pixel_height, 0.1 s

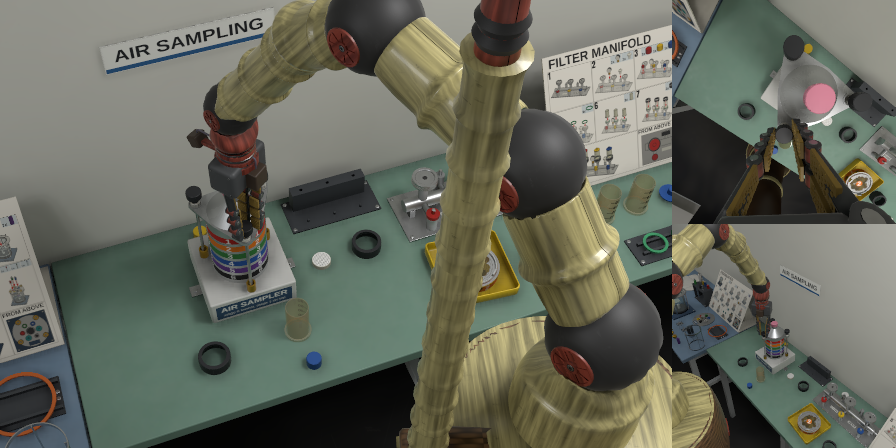R -151 1242 987, 0 100 0, 52 0 86, 26. Base. Camera 1500, 0 78 62, 100 -1 0

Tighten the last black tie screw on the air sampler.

R244222258500500500515 B500500500
